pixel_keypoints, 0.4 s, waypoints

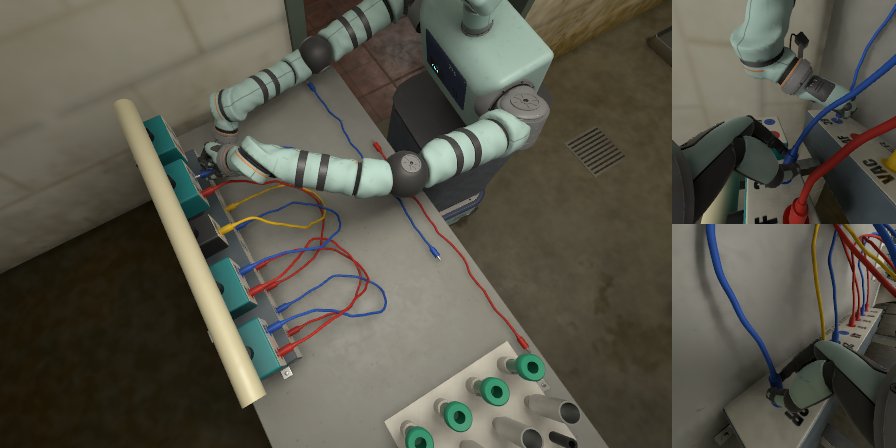R -325 -146 973, -70 30 64, 46 88 9, 4, tips 14 27 104, 13 49 105, 6 38 53. L -296 -116 807, -59 50 63, 50 84 -20, 3, tips 13 -28 104, 13 -50 105, 6 -38 52. Base. Camera 912, -2 -34 -94

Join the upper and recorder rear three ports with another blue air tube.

R403391497379415497381423497t500517494i503485494m500500500 L390369493370426494367417493t501485495i503515494m500500500 B500500500
